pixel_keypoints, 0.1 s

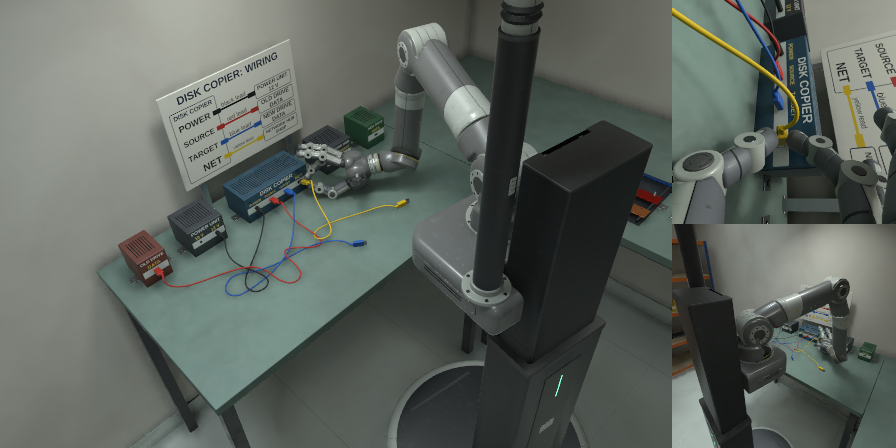R -69 -131 1688, -96 23 16, -28 -87 -41, 7, tips 0 -18 176, 30 96 175, 0 13 178, -30 96 175. Base. Camera 1082, -9 -74 -67

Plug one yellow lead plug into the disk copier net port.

R514418501476437500475429502t500504499i500500500m500492497r500500500 B500500500
